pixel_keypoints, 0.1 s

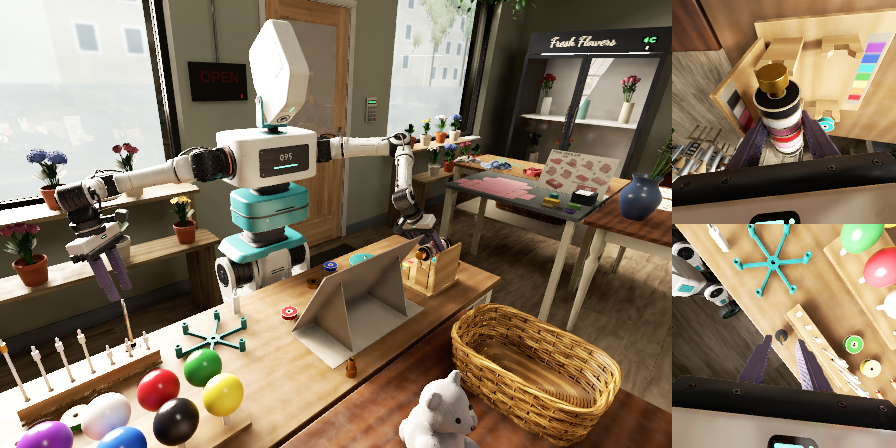R -558 172 939, 18 91 37, -6 39 -92, 40. L 365 97 1349, 53 70 47, -65 -1 76, 55. Base. Camera 733, 3 -92 -38

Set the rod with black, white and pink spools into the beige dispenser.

R265537501 L583504500589537497604538503 B500500500
